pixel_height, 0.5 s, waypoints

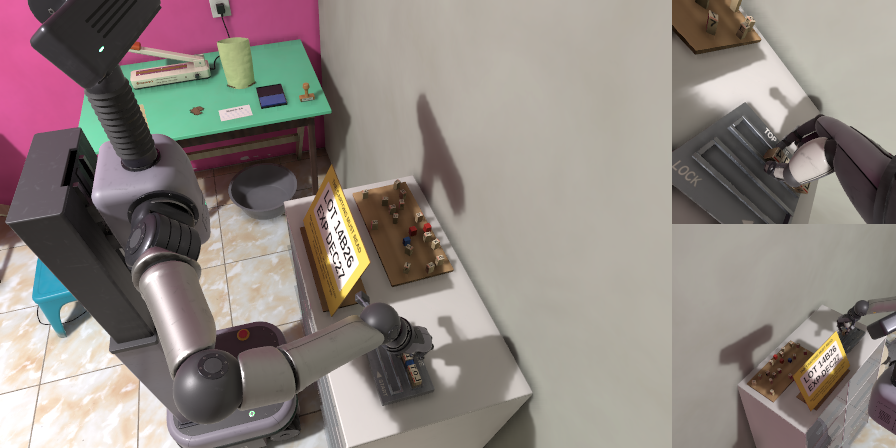R 129 858 379, -12 99 -3, 96 12 25, 10, tips 13 23 104, 14 55 105, 6 38 53, -8 36 47. Base. Camera 899, -1 76 65, 100 2 0

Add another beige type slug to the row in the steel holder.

R406347058500500500502t500499500i499501500m500500506r500498509 B500500500
